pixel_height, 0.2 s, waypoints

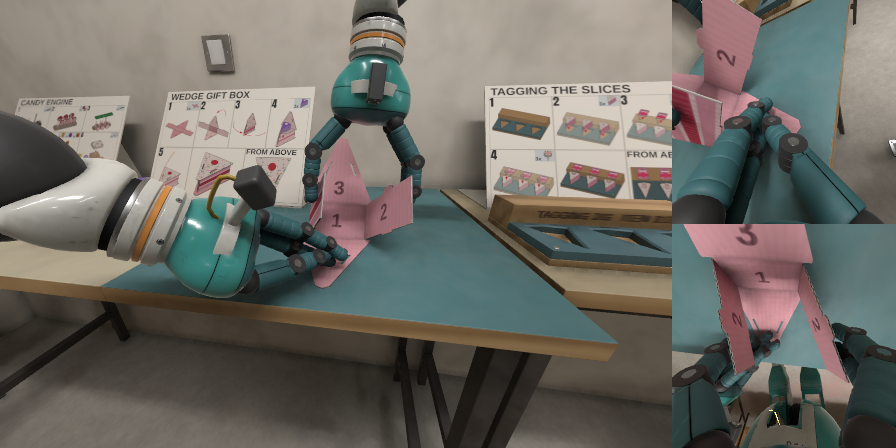R 29 74 282, -9 99 -10, 100 9 -2, 102, tips 0 -61 146, 12 57 147, -12 59 147. L -12 145 217, 75 52 39, 9 51 -86, 0, tips 0 -24 142, 12 -21 157, -12 -24 158. Base. Head -12 22. Camera 158, 0 37 93, 100 0 0

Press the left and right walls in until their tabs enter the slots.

R352193086500506496486t500507500i500493500m500491500 L325274008498500501500t500491493i500508498m500525492 B500500500 E500500
